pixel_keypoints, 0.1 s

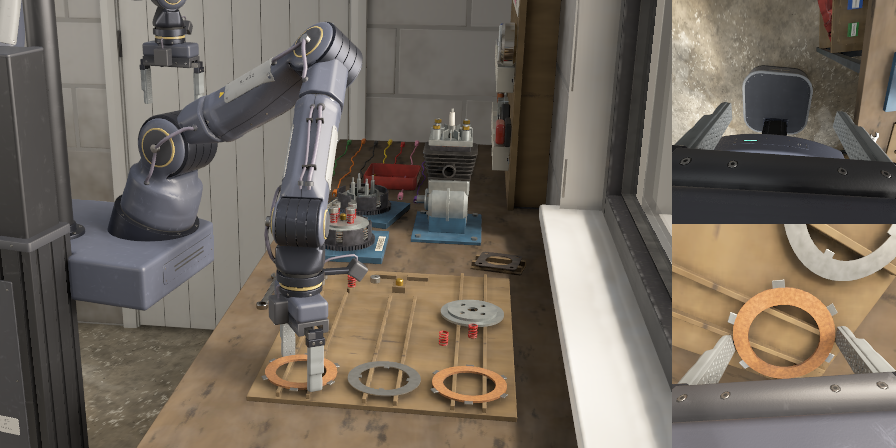R -52 210 1407, -1 95 31, 36 29 -89, 109. L -348 -266 2013, 0 95 31, 94 11 -31, 110. Base. Camera 668, 0 -95 -31

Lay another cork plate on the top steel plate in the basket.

R464597500452683497478734503 L335229500365316500311310500 B500500500
